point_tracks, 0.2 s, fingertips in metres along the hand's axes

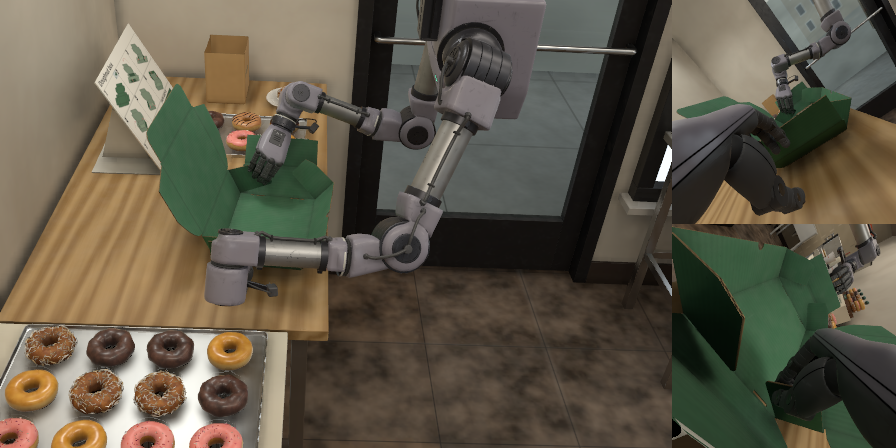R -186 -117 1958, -46 72 52, -3 57 -82, 0, tips 15 38 124, 21 50 125, 5 50 124, -11 49 122, -28 49 109. L -188 103 1557, -5 46 89, -2 89 -46, 54, tips 15 -12 124, 24 -81 126, 5 -82 125, -14 -82 122, -36 -82 109. Base. Camera 1922, 5 -82 -57
0: (282.7, 142.0, 1.896)
1: (263.6, 176.0, 1.966)
2: (262.7, 180.0, 1.950)
3 thumb: (0.015, 0.038, 0.124)
4 index: (0.021, 0.050, 0.125)
5 middle: (0.005, 0.050, 0.124)
6 ring: (-0.011, 0.049, 0.122)
7 little: (-0.028, 0.049, 0.109)
10: (240.5, 248.1, 1.451)
11: (242.4, 289.9, 1.540)
12: (245.1, 256.8, 1.574)
13 thumb: (0.015, -0.012, 0.124)
14 index: (0.024, -0.081, 0.126)
15 middle: (0.005, -0.082, 0.125)
16 ring: (-0.014, -0.082, 0.122)
17 little: (-0.036, -0.082, 0.109)
base: (0.000, 0.000, 0.000)

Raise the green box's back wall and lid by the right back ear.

0: (282.6, 142.9, 1.898)
1: (263.9, 176.9, 1.969)
2: (263.0, 181.0, 1.952)
3 thumb: (0.020, 0.059, 0.115)
4 index: (0.020, 0.038, 0.119)
5 middle: (0.005, 0.045, 0.122)
6 ring: (-0.011, 0.045, 0.120)
7 little: (-0.029, 0.048, 0.109)
10: (239.6, 244.1, 1.459)
11: (241.6, 285.9, 1.549)
12: (244.6, 253.1, 1.583)
14 index: (0.024, -0.082, 0.126)
16 ring: (-0.014, -0.083, 0.122)
17 little: (-0.035, -0.083, 0.109)
